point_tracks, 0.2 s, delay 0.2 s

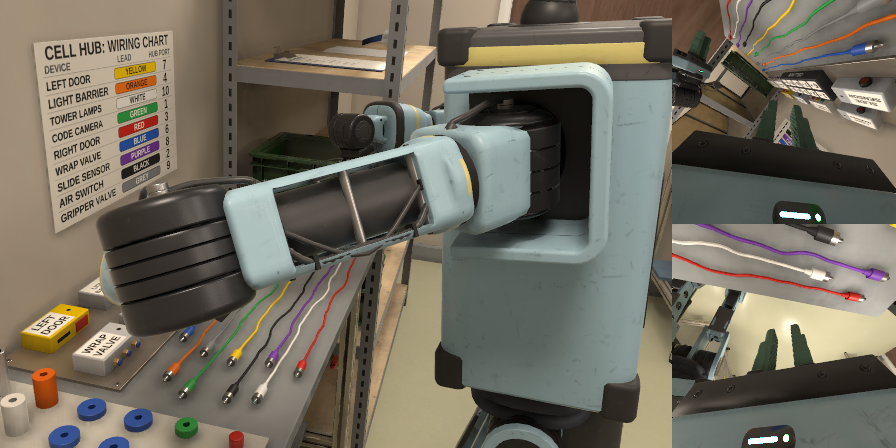R 75 3 1256, 22 90 37, -21 -33 92, 20. L -203 58 936, 3 8 100, -92 39 -1, 20. Base. Camera 546, 6 -93 -36
0: (359.3, 171.4, 1.211)
1: (373.1, 227.7, 1.237)
2: (368.2, 221.3, 1.274)
10: (185.5, 258.2, 0.816)
11: (194.8, 264.6, 0.936)
12: (218.2, 254.6, 0.936)
base: (0.000, 0.000, 0.000)

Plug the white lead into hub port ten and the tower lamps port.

0: (352.7, 176.2, 1.198)
1: (368.5, 231.7, 1.230)
2: (361.8, 225.1, 1.265)
10: (206.8, 256.4, 0.822)
11: (202.5, 268.0, 0.937)
12: (220.8, 249.9, 0.944)
